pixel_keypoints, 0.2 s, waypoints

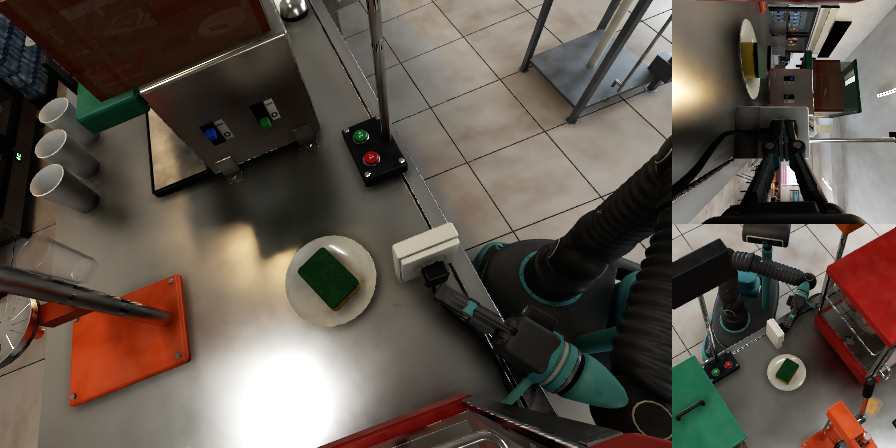R 154 100 467, -78 -49 39, -21 -37 -90, 0. Camera 1521, -20 -42 -89

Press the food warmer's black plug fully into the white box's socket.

R685664522601588523603582516
